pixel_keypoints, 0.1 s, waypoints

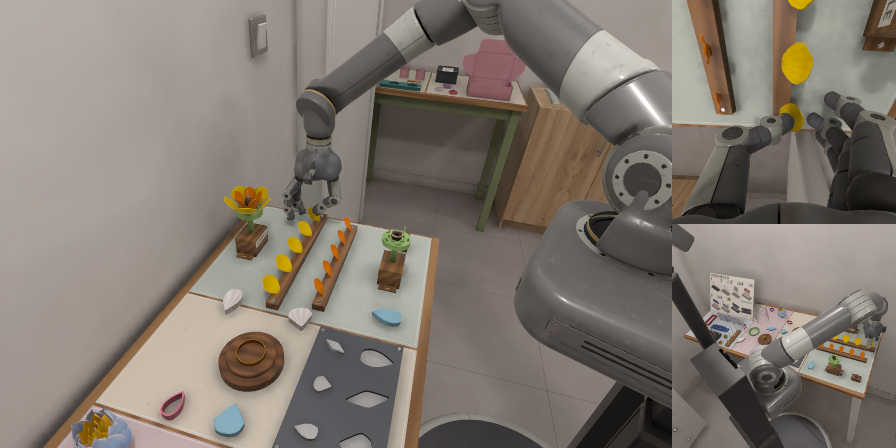R -48 -36 1026, -4 83 56, -96 -19 20, 18, tips 0 1 167, 30 62 182, 0 42 178, -30 61 182. Camera 602, 5 -82 -57

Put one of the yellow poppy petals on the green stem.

R481416500487480501476477500t500500500i500498499m500501500r500496499
